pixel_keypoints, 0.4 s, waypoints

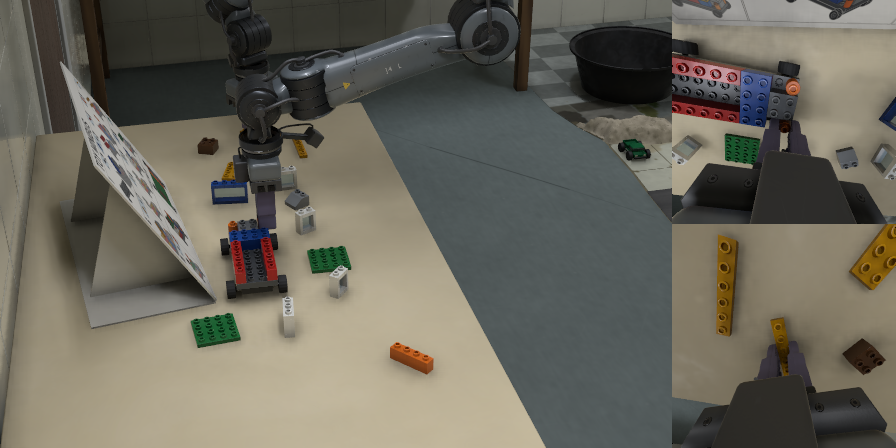R -160 -178 2149, 3 87 50, -80 32 -51, 15. L -114 -9 1767, 3 87 50, -16 -49 86, 14. Base. Camera 925, -3 -87 -50

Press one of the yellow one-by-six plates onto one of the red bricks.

R416282500424363498415368502 L426396501430488497431497504 B500500500
